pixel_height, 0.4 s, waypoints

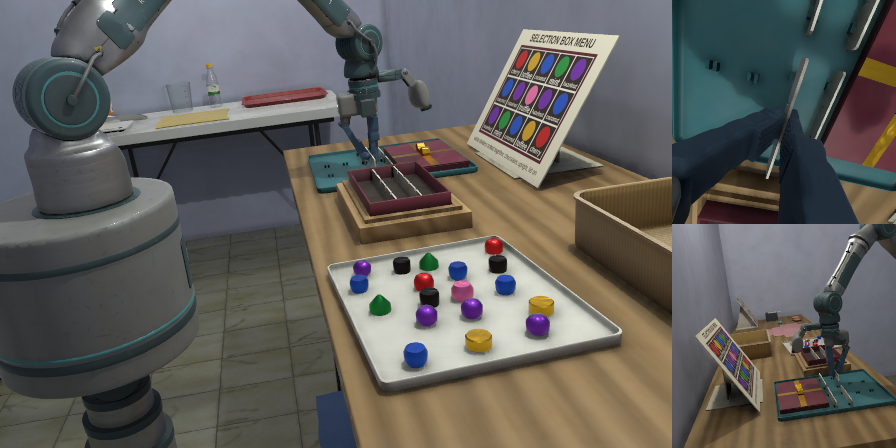R 41 332 1347, 1 100 1, 99 -1 11, 1. Base. Camera 376, -4 33 94, 99 11 0

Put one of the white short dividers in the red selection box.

R372139094501454500499 B500500500
